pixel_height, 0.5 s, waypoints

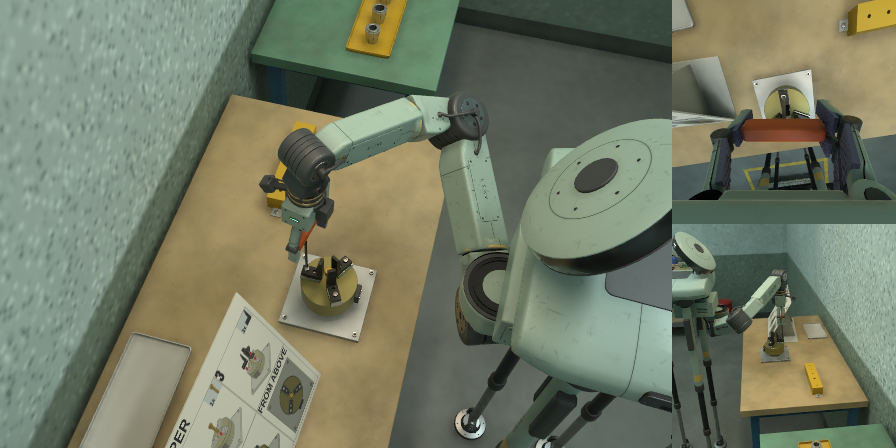R -40 1128 690, -3 100 2, 43 0 90, 78. Base. Camera 1351, 1 84 54, 100 -1 0

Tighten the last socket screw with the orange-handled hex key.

R304236223500373500490 B500500500
